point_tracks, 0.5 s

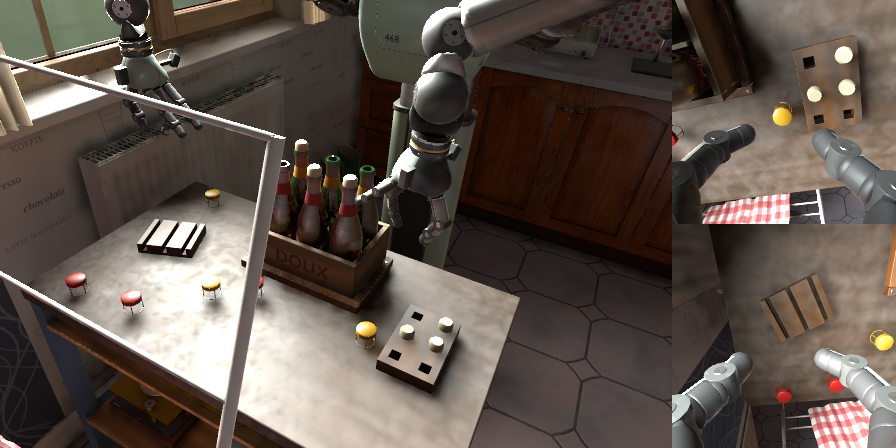R -382 -207 1023, 0 83 56, 88 26 -39, 45, tips 0 -32 145, 23 103 129, 0 31 146, -23 102 129. L 128 5 825, -8 79 61, 68 49 -54, 42, tips 0 30 145, 23 -102 129, 0 -29 147, -23 -102 130. Base. Camera 702, 5 -82 -57
0: (139.8, 66.5, 0.956)
1: (141.1, 121.5, 1.036)
2: (164.0, 127.3, 1.010)
3: (0.000, -0.032, 0.145)
4: (0.023, 0.103, 0.129)
5: (0.000, 0.031, 0.146)
6: (-0.023, 0.102, 0.129)
10: (424.2, 164.9, 0.753)
11: (424.9, 235.3, 0.809)
12: (396.9, 217.4, 0.842)
13: (0.000, 0.030, 0.145)
14: (0.023, -0.102, 0.129)
15: (0.000, -0.029, 0.147)
16: (-0.023, -0.102, 0.130)
base: (0.000, 0.000, 0.000)

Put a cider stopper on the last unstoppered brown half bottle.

0: (139.7, 66.8, 0.956)
1: (140.9, 121.7, 1.036)
2: (164.0, 127.6, 1.010)
3: (0.000, -0.033, 0.145)
4: (0.023, 0.103, 0.128)
10: (424.4, 239.9, 0.781)
11: (425.6, 304.0, 0.834)
12: (399.7, 283.5, 0.871)
16: (-0.023, -0.103, 0.128)
